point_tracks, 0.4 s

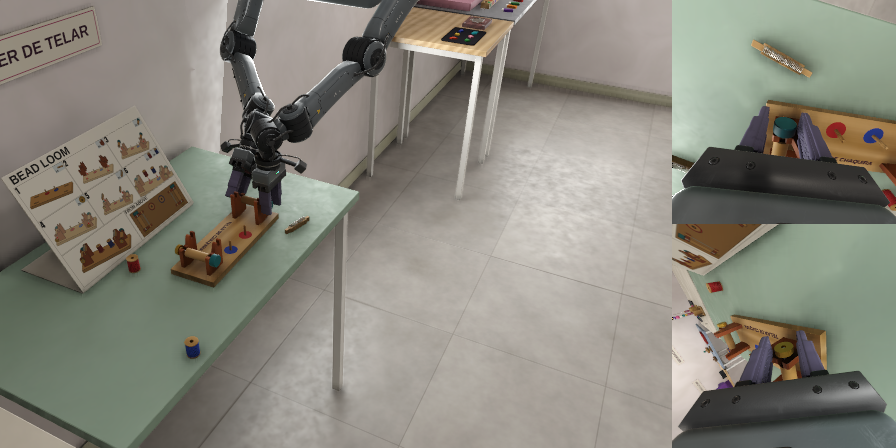R -279 -79 1683, -30 95 -13, 27 22 94, 35. L -174 -51 1643, -1 82 57, -42 52 -75, 41. Base. Camera 952, 1 -82 -57
0: (247.8, 154.0, 1.699)
1: (229.5, 191.9, 1.657)
2: (238.2, 197.1, 1.709)
10: (267.8, 165.1, 1.574)
11: (264.6, 209.8, 1.620)
12: (275.8, 198.5, 1.666)
base: (0.000, 0.000, 0.000)

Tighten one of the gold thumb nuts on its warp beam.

0: (247.5, 154.0, 1.699)
1: (232.1, 193.5, 1.674)
2: (235.2, 195.4, 1.693)
10: (267.8, 165.2, 1.574)
11: (268.3, 206.2, 1.635)
12: (272.2, 202.3, 1.651)
